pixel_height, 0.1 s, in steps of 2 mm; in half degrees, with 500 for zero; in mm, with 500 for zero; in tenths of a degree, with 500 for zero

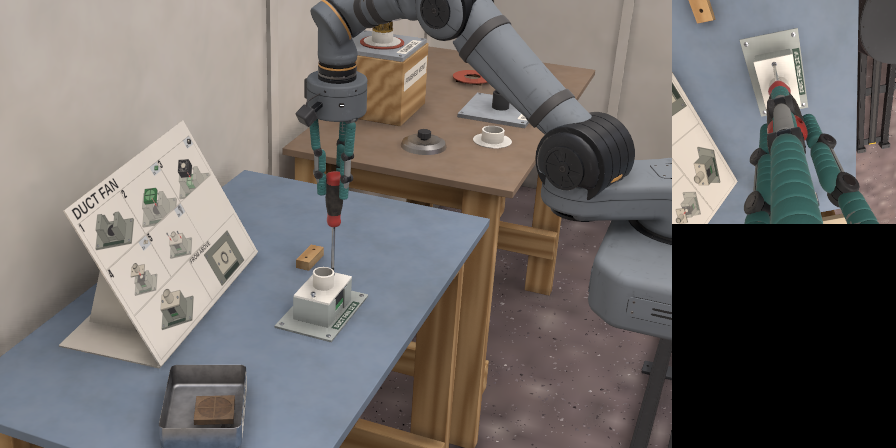R 11 737 1596, 0 100 1, 99 0 15, 31. Base. Camera 1792, 1 45 89, 100 -2 0

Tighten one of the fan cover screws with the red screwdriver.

R333188526499560501469 B500500500
